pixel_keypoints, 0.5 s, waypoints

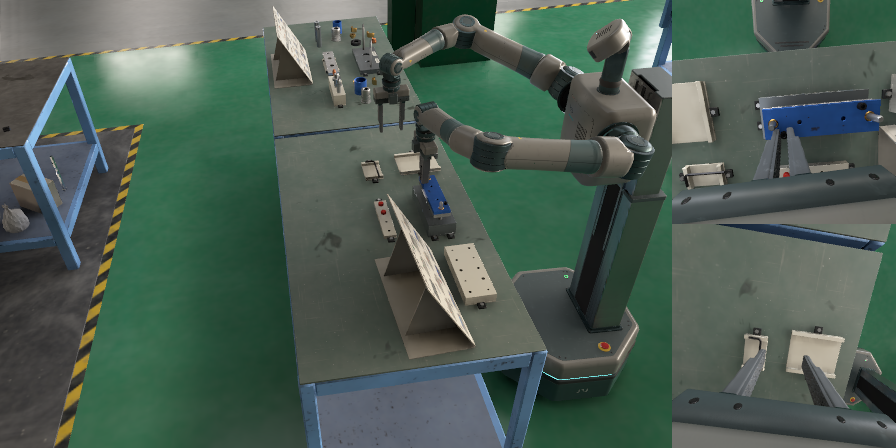R 213 -374 2339, 5 77 63, 99 -12 7, 67. L 313 -163 2149, 6 77 63, 19 61 -77, 12. Base. Camera 1360, -5 -77 -63

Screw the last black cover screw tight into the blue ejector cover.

R554313500543357500565353500 L588388500599436495574425504 B500500500
